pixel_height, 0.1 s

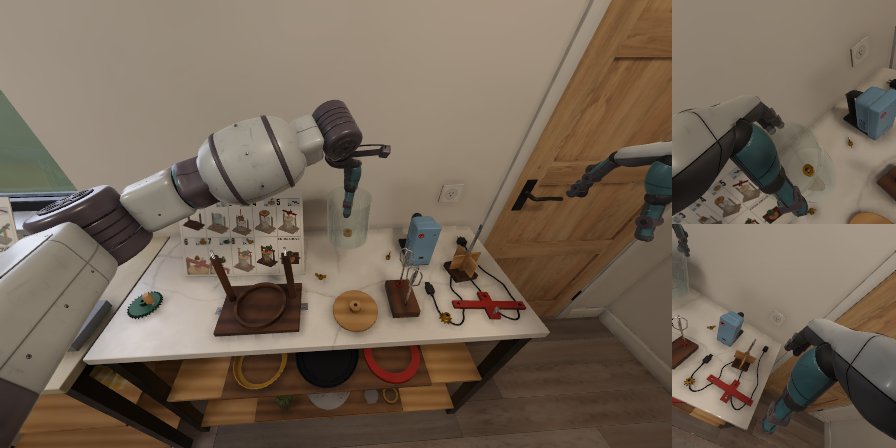R 542 276 396, 0 100 1, -6 -1 100, 119, tips 21 -14 152, 30 130 154, 6 130 155. L 40 371 595, 1 100 1, -14 1 -99, 119, tips 22 20 149, 30 -125 155, 6 -123 155. Base. Head -4 38. Camera 679, 0 62 78, 100 0 0

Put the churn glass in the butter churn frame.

R607207404500500500500t500500500i500500500m500500500 L337184356499497501489t498481504i499522504m500510500 B500500500
